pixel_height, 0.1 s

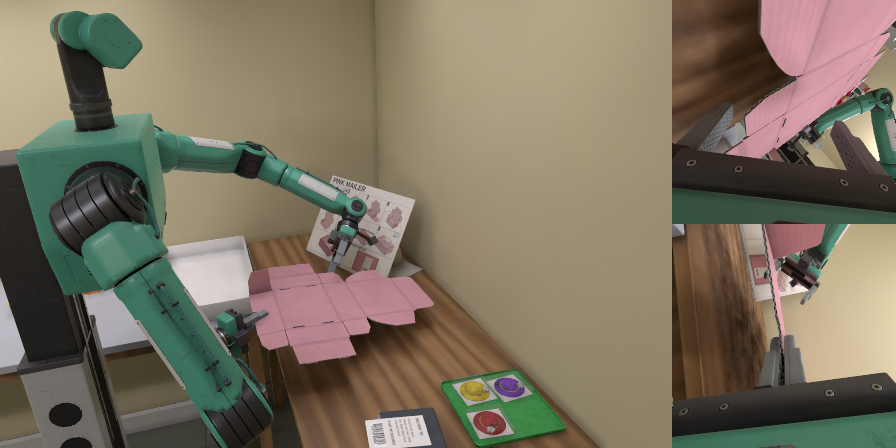R -228 704 1132, 69 -4 72, -5 -100 -1, 3. L -44 684 1352, -34 57 -75, 24 -72 -65, 110. Base. Camera 807, -2 37 93, 100 5 0

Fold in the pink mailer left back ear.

R262315103500500500497 L334271114500500500500 B500500500
